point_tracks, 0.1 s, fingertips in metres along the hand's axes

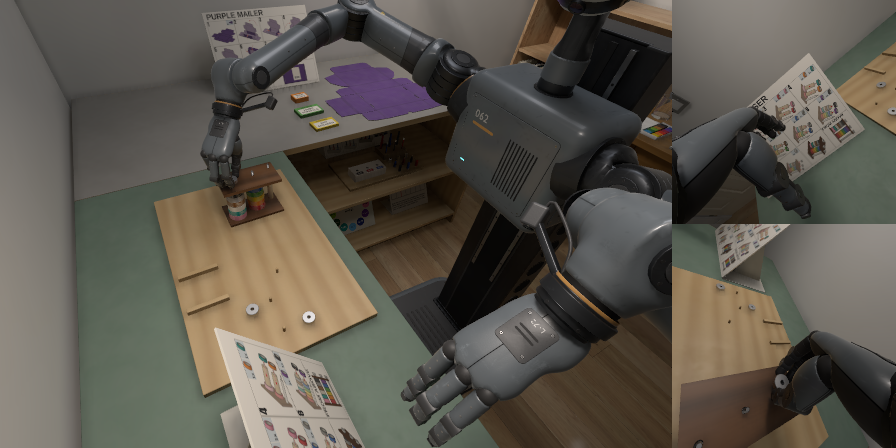R -245 -108 818, -5 70 72, -28 68 -68, 18, tips 16 28 123, 25 62 125, 6 62 124, -14 43 56. L 139 173 390, -5 70 71, 90 -28 34, 96, tips 17 13 122, 29 -106 123, 6 -107 125, -18 -107 121. Base. Camera 660, 5 -70 -71
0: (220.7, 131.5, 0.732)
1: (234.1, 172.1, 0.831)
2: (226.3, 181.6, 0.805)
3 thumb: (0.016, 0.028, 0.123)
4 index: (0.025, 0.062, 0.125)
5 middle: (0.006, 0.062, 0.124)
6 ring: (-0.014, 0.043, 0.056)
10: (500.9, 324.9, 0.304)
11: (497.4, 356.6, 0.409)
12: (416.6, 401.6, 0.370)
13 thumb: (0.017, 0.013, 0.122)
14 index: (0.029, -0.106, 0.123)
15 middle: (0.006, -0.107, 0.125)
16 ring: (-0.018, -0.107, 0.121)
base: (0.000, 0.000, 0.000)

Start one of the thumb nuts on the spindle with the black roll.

0: (220.5, 131.8, 0.733)
1: (233.5, 174.6, 0.826)
2: (226.5, 179.7, 0.811)
3 thumb: (0.019, 0.041, 0.121)
4 index: (0.024, 0.055, 0.123)
5 middle: (0.006, 0.058, 0.123)
6 ring: (-0.013, 0.042, 0.057)
10: (500.1, 324.9, 0.304)
11: (496.9, 356.7, 0.409)
12: (416.0, 401.7, 0.370)
